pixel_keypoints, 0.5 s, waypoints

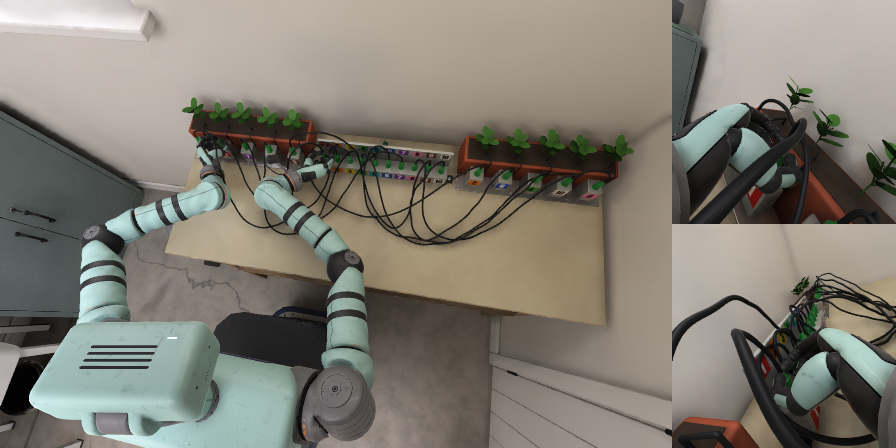R -31 -208 963, 31 -78 55, 95 21 -24, 0, tips 15 30 90, 16 43 91, 6 36 58. L -343 -255 995, 43 -77 46, 90 39 -19, 7, tips 14 -25 91, 15 -53 92, 5 -36 62. Base. Camera 940, -10 -27 -96

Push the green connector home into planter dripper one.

R475434505484389505494392503t502515492i503486490m500501495 L359412500387372501381369499t500500500i500500499m500500500 B500500500
